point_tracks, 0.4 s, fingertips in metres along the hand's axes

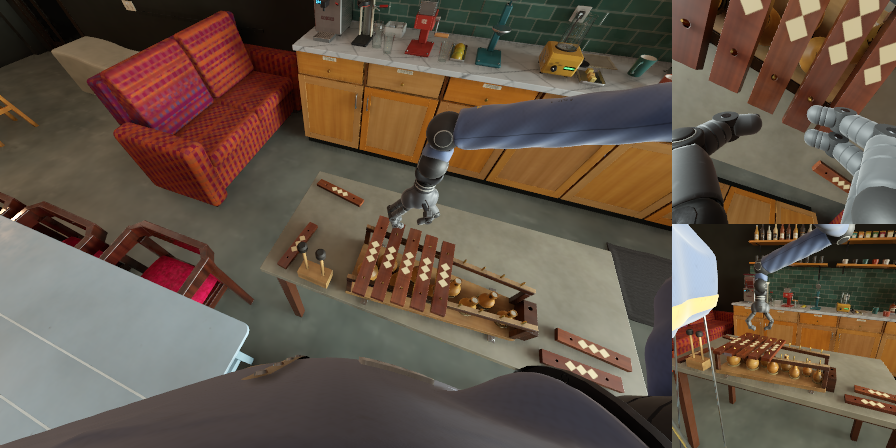R 259 -4 889, 0 59 80, -100 2 -2, 49, tips 0 -36 160, 15 35 161, -15 36 162. Base. Camera 927, 0 -57 -82
0: (417.5, 199.2, 0.792)
1: (418.1, 221.8, 0.890)
2: (398.6, 222.2, 0.888)
3 thumb: (0.000, -0.036, 0.160)
4 index: (0.015, 0.035, 0.161)
5 middle: (-0.015, 0.036, 0.162)
base: (0.000, 0.000, 0.000)

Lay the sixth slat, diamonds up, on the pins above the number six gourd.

0: (392.8, 182.0, 0.849)
1: (395.4, 203.0, 0.952)
2: (378.3, 206.9, 0.941)
3 thumb: (0.000, -0.037, 0.160)
